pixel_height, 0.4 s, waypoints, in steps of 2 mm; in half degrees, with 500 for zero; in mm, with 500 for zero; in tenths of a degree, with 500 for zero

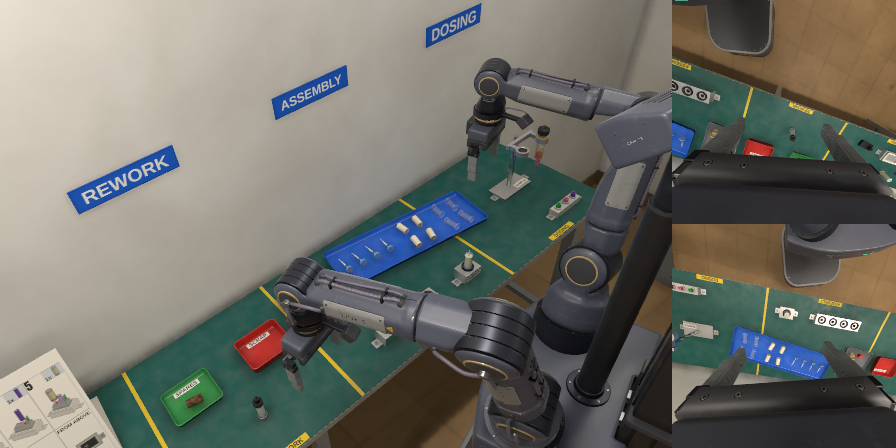R 286 782 1041, 0 100 0, -58 0 -81, 110. L -118 862 561, 0 100 0, -58 0 -81, 110. Base. Camera 1985, -6 67 74, 100 10 0

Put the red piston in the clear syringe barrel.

B567597424
